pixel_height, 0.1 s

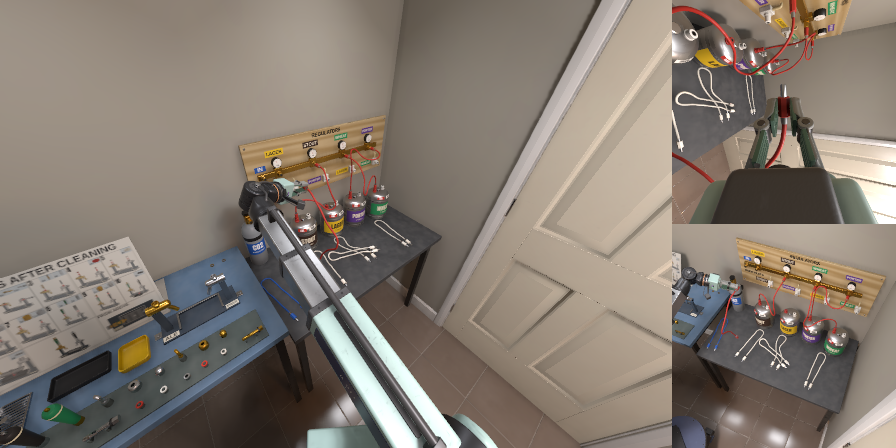R -124 409 740, 50 31 81, 29 -94 18, 14. Head -4 38. Camera 865, 0 62 79, 100 0 0

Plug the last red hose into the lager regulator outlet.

R294184440499497495486 E499500
